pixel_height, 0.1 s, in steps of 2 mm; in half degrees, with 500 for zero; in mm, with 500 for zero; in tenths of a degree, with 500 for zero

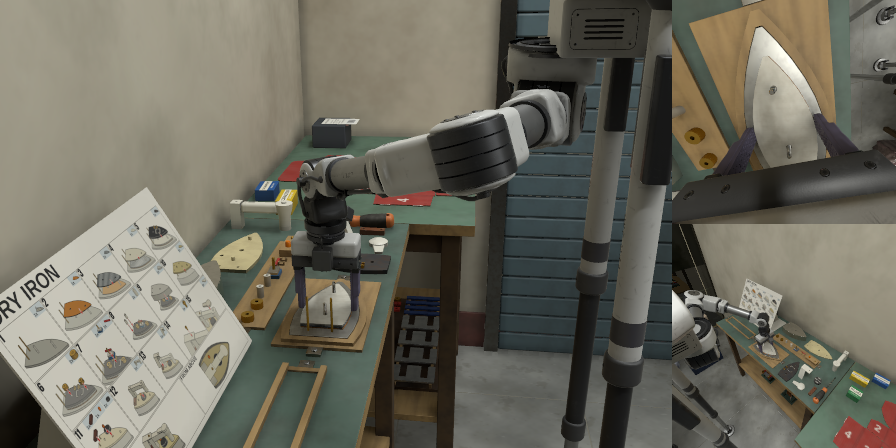R -30 567 1114, 0 100 1, 98 0 -18, 81. Base. Camera 1399, -1 36 93, 100 3 0

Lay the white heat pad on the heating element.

R327300416500500500515 B500500500
